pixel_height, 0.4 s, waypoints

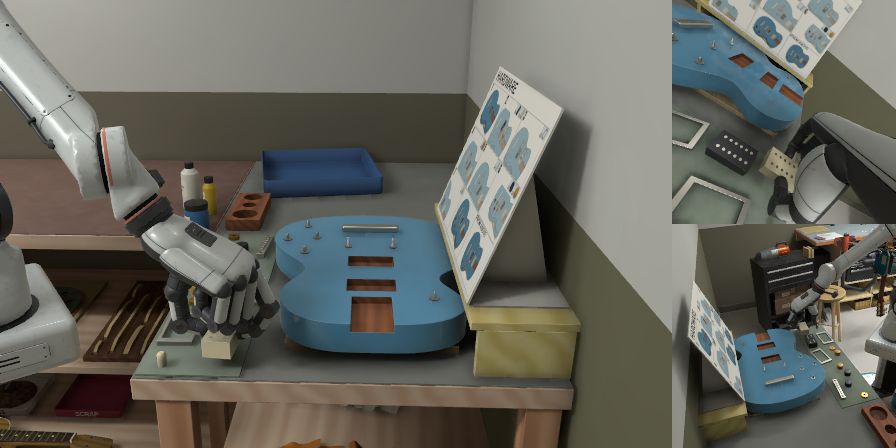R -159 481 822, 0 100 0, 99 0 -14, 19, tips 24 39 154, 24 94 156, 9 64 89, -14 60 80, -31 59 73. Base. Camera 512, 0 35 94, 100 0 0

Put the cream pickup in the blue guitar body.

R225309074500524500485t501512496i502488495m500500500r500500500l501500500 B500500500
